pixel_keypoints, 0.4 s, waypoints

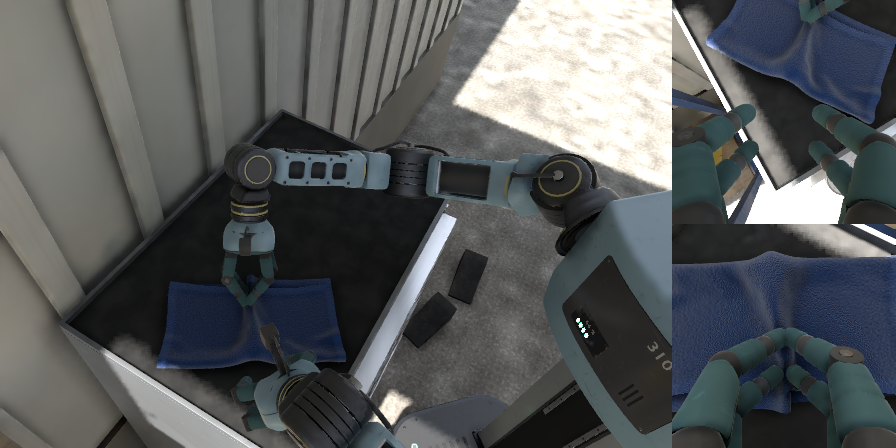R -149 118 851, -6 96 29, -99 -3 -11, 0, tips 19 -3 131, 19 6 132, -19 10 130, -19 -8 129. L -86 220 681, -35 16 92, 86 -35 38, 47, tips 19 31 131, 19 -31 131, -19 -31 131, -19 31 131. Camera 793, 10 -62 -78

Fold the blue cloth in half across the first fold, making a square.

R413508512420606511406606511t500489500i500506498m500503500r500495501 L461759500457722498417754501t500500500i500500500m500500500r500500500
